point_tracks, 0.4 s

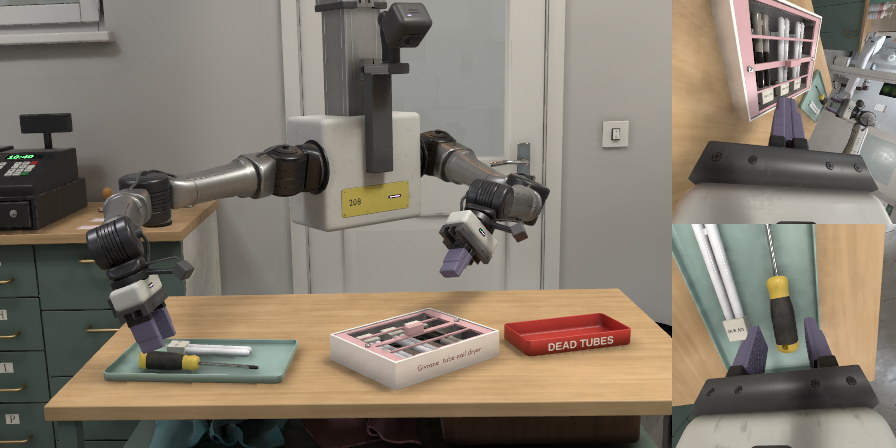R -299 190 1332, 37 92 14, -12 20 -97, 48. L 210 82 1439, -49 74 -46, -64 -66 -39, 0. Base. Camera 496, -3 -98 -19
0: (127.3, 271.4, 1.315)
1: (163.1, 329.9, 1.365)
2: (149.4, 343.5, 1.299)
10: (477.6, 219.4, 1.495)
11: (447.6, 264.9, 1.436)
12: (454.0, 271.9, 1.443)
base: (0.000, 0.000, 0.000)

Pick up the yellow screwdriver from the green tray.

0: (128.9, 290.6, 1.323)
1: (164.5, 348.2, 1.372)
2: (150.6, 362.6, 1.306)
10: (491.5, 226.3, 1.504)
11: (456.1, 264.7, 1.442)
12: (459.9, 272.8, 1.452)
